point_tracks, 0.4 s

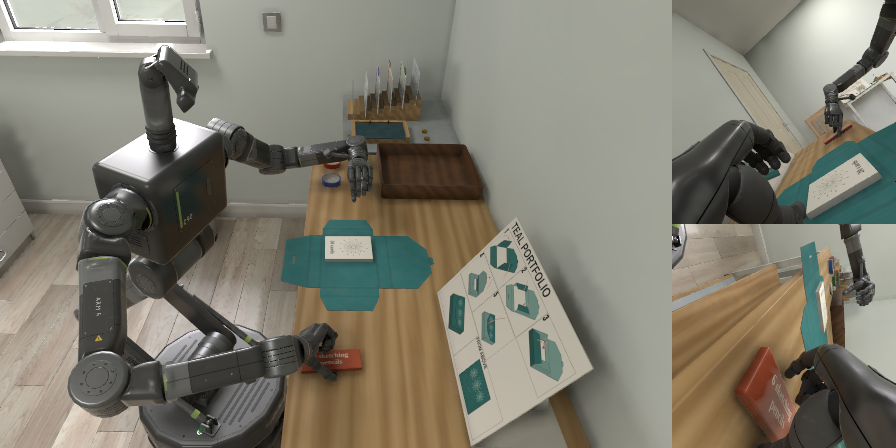R -14 310 1066, 61 59 53, -9 -61 78, 54, tips 15 0 124, 15 94 125, 6 44 75, -10 40 66, -22 39 59. L 58 -90 1445, -1 98 -20, -1 20 98, 46, tips 15 -16 124, 21 -77 125, 4 -77 125, -13 -78 121, -27 -80 110. Base. Camera 907, 1 -80 -61
0: (295.1, 333.2, 1.002)
1: (330.3, 371.0, 1.037)
2: (327.7, 344.1, 1.095)
3: (0.015, 0.000, 0.124)
4: (0.015, 0.094, 0.125)
5: (0.006, 0.044, 0.075)
6: (-0.010, 0.040, 0.066)
7: (-0.022, 0.039, 0.059)
10: (353.4, 157.9, 1.470)
11: (353.0, 197.1, 1.478)
12: (354.0, 191.5, 1.413)
13: (0.015, -0.016, 0.124)
14: (0.021, -0.077, 0.125)
15: (0.004, -0.077, 0.125)
16: (-0.013, -0.078, 0.121)
17: (-0.027, -0.080, 0.110)
base: (0.000, 0.000, 0.000)

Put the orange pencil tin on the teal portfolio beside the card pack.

0: (295.0, 333.8, 1.004)
1: (330.1, 370.4, 1.041)
2: (327.7, 345.8, 1.094)
3: (0.015, 0.006, 0.124)
4: (0.015, 0.087, 0.125)
10: (353.3, 157.9, 1.470)
11: (352.9, 197.0, 1.478)
12: (353.9, 191.4, 1.413)
16: (-0.013, -0.077, 0.121)
